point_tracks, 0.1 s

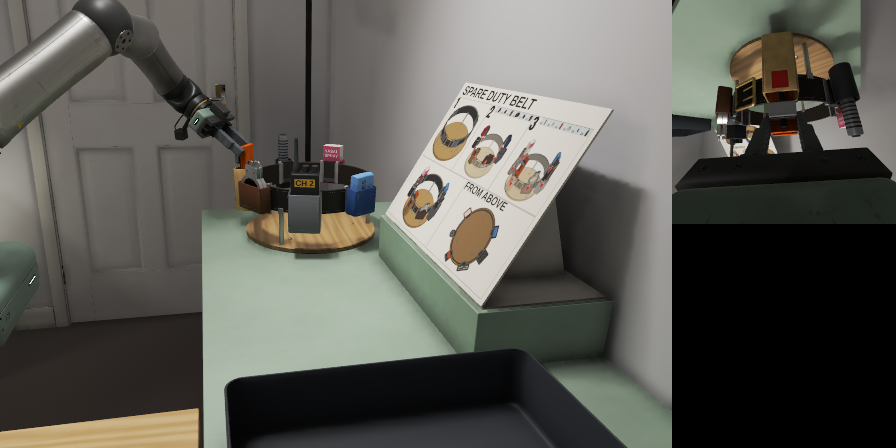R -218 -175 1309, 74 67 -1, 29 -30 91, 36. Camera 434, 2 -95 -32
0: (203.6, 113.3, 1.311)
1: (236.2, 150.0, 1.284)
2: (246.7, 145.7, 1.334)

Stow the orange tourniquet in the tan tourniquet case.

0: (203.7, 113.7, 1.311)
1: (234.5, 151.1, 1.276)
2: (248.4, 145.4, 1.343)
